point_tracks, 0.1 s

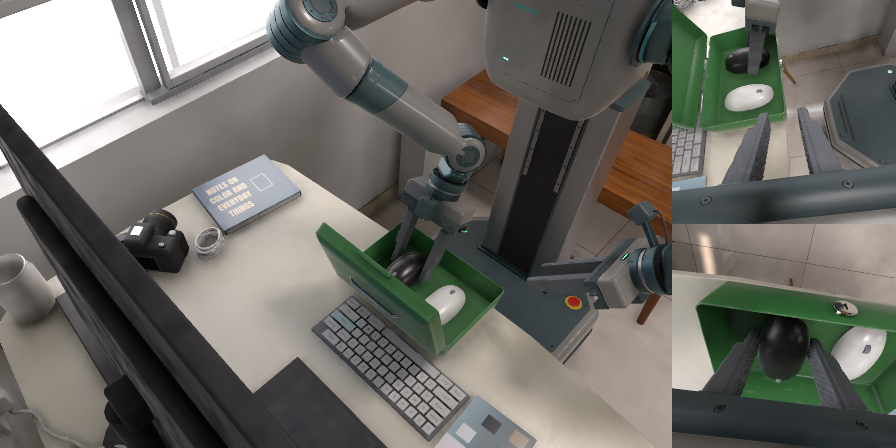R 148 82 1053, -28 83 48, 68 52 -51, 60. L 348 89 893, -50 14 85, 73 -46 50, 35. Camera 875, -5 -67 -75
0: (432.1, 213.4, 0.995)
1: (395.0, 253.2, 1.074)
2: (425.7, 276.0, 1.033)
10: (610.2, 271.9, 0.790)
11: (551.3, 268.0, 0.907)
12: (533.9, 284.7, 0.879)

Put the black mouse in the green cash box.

0: (431.6, 216.6, 1.003)
1: (396.5, 257.1, 1.079)
2: (423.4, 277.3, 1.043)
10: (610.1, 271.7, 0.791)
11: (551.2, 267.9, 0.907)
12: (533.8, 284.5, 0.879)
